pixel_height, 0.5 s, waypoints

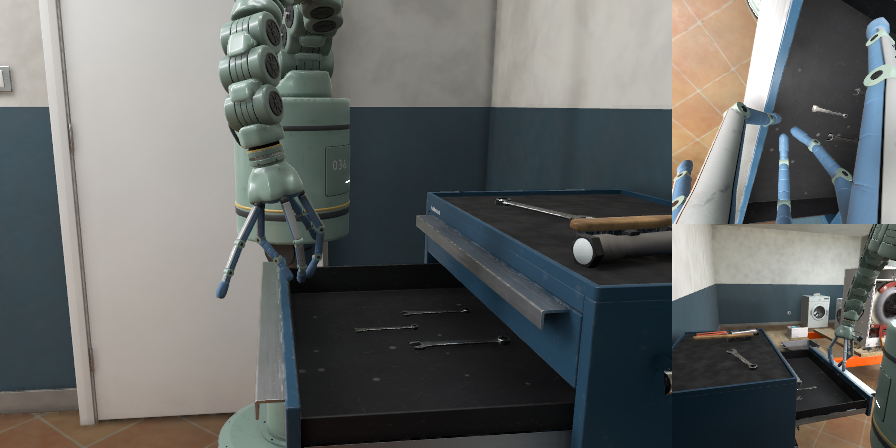R -66 286 952, 23 97 2, 83 -18 -52, 21, tips 0 -17 192, 138 -45 165, 10 14 192, -10 14 192, -138 -45 165. Camera 400, 0 20 98, 100 0 0

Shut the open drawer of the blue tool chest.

R234293085483440478501t500500499i499500500m500500500r500500500l500500500
